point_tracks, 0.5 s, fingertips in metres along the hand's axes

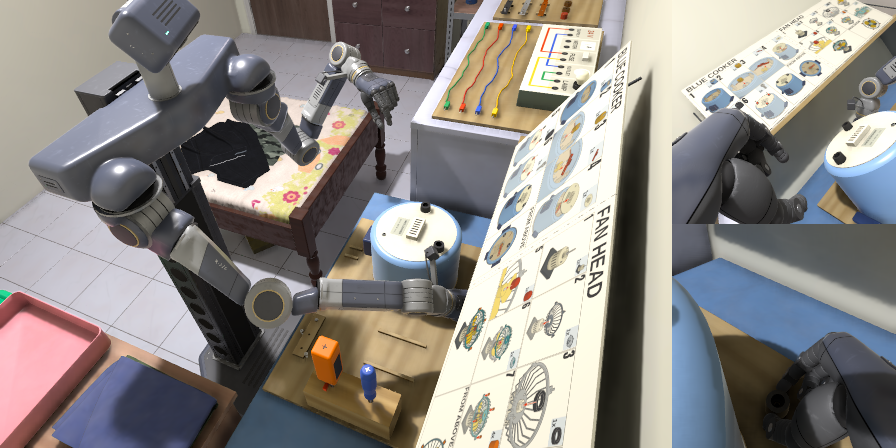R 314 192 1138, 17 25 95, 98 4 -19, 14, tips 15 26 124, 16 65 125, 7 44 74, -10 40 66, -21 39 60. L 126 -265 1213, 38 91 16, -31 -4 95, 22, tips 15 -21 124, 15 -73 126, 7 -44 74, -10 -40 66, -21 -40 59. Base. Camera 1003, -10 -70 -71
0: (468.4, 296.9, 1.024)
1: (456.2, 301.1, 1.141)
2: (470.4, 302.1, 1.135)
3 thumb: (0.015, 0.026, 0.124)
4 index: (0.016, 0.065, 0.125)
5 middle: (0.007, 0.044, 0.074)
6 ring: (-0.010, 0.040, 0.066)
7 little: (-0.021, 0.039, 0.060)
10: (366.4, 76.9, 1.194)
11: (380.1, 122.6, 1.233)
12: (386.7, 119.8, 1.193)
13 thumb: (0.015, -0.021, 0.124)
14 index: (0.015, -0.073, 0.126)
15 middle: (0.007, -0.044, 0.074)
16 ring: (-0.010, -0.040, 0.066)
17 little: (-0.021, -0.040, 0.059)
base: (0.000, 0.000, 0.000)

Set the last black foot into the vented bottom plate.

0: (468.5, 296.9, 1.024)
1: (459.1, 301.3, 1.140)
2: (467.6, 301.9, 1.136)
3 thumb: (0.016, 0.035, 0.122)
4 index: (0.017, 0.054, 0.123)
5 middle: (0.007, 0.044, 0.072)
6 ring: (-0.010, 0.040, 0.064)
7 little: (-0.021, 0.039, 0.057)
10: (366.5, 76.9, 1.194)
11: (380.1, 122.6, 1.234)
12: (386.9, 119.8, 1.193)
13 thumb: (0.016, -0.021, 0.124)
15 middle: (0.007, -0.044, 0.075)
16 ring: (-0.010, -0.040, 0.065)
